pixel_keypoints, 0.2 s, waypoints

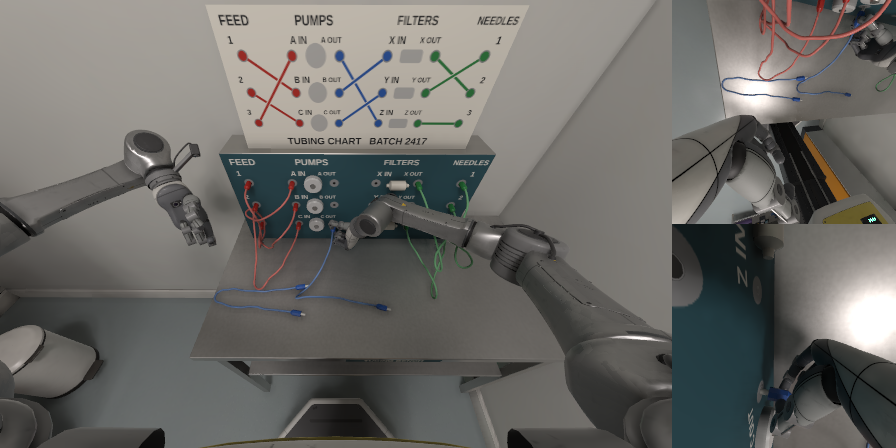R -16 22 808, -78 -19 60, 26 77 58, 2, tips 18 37 122, 21 63 124, 7 49 68, -11 47 60. L -272 24 470, 64 55 -54, -1 -69 -72, 17, tips 16 -27 122, 17 -74 123, 7 -47 80, -11 -44 72. Base. Head 0 46. Camera 685, 0 -69 -72

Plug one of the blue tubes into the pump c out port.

R523516505495503509495507501t502512496i501487493m500500500r500500500 L354472500t500500500i500500500m500500500r500500499 B500500500
